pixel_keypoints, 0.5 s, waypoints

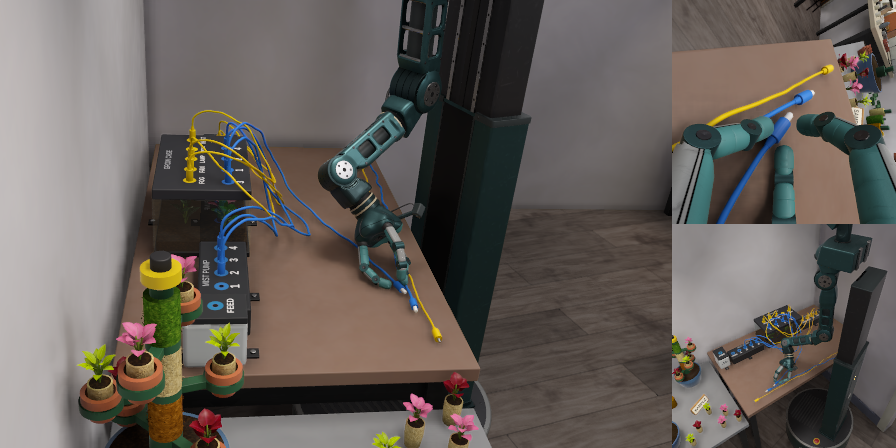R 117 106 1424, 30 85 -44, -65 -16 -74, 24, tips 0 -20 151, 19 11 153, -17 10 152. Base. Camera 1529, 8 -89 -45

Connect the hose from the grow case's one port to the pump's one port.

R540505498564584495555582502t500504499i492495497m506497498 B500500500
